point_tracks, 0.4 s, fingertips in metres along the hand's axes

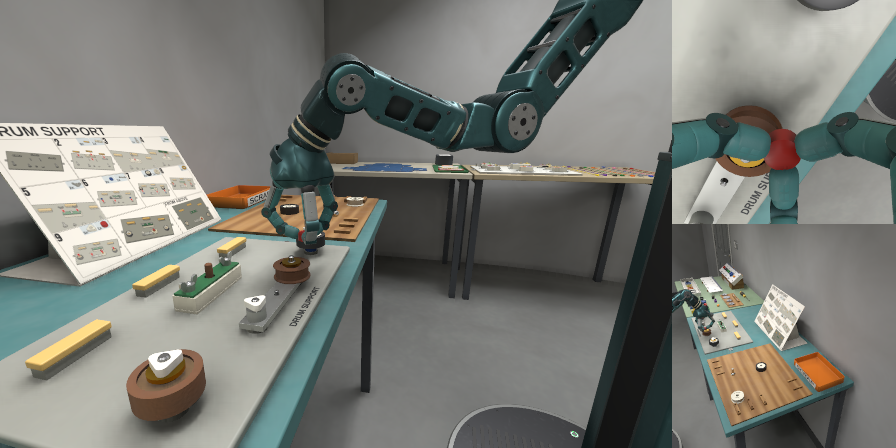R -49 25 520, 2 94 33, 97 6 -24, 16, tips 0 -18 136, 14 8 136, -12 7 136. Base. Camera 234, -1 -96 -28
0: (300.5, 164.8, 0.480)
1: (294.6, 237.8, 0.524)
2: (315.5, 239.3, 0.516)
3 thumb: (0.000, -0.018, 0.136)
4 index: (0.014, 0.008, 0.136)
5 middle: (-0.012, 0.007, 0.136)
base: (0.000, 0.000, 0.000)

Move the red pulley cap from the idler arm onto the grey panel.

0: (316.8, 193.9, 0.527)
1: (312.8, 260.4, 0.563)
2: (324.5, 261.5, 0.558)
3 thumb: (0.000, -0.002, 0.123)
4 index: (-0.007, -0.007, 0.116)
5 middle: (0.007, -0.005, 0.118)
